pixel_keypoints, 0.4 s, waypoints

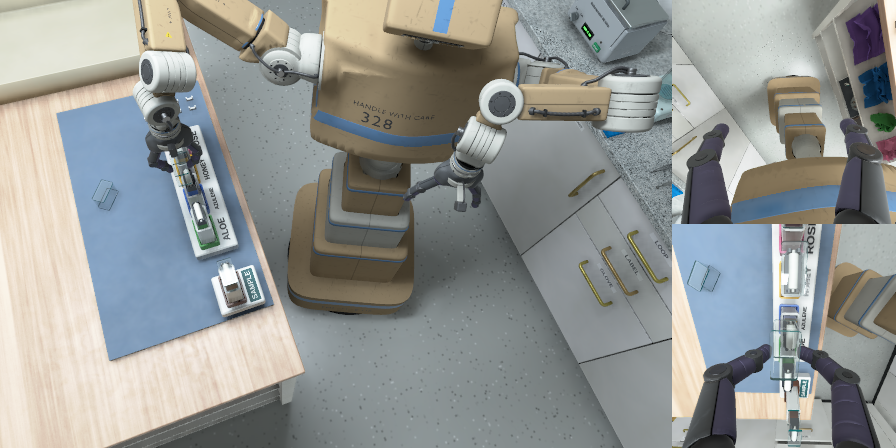R -351 -131 1143, -11 39 91, 94 -27 23, 25, tips 0 -21 145, 0 21 146. L 228 -52 1096, -9 39 92, -99 -9 -6, 126, tips 0 75 146, 0 -74 147. Base. Camera 1269, 10 -39 -91

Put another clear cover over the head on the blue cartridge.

R338367504342413505355408502t500512496i500481494 L622422500 B500500500
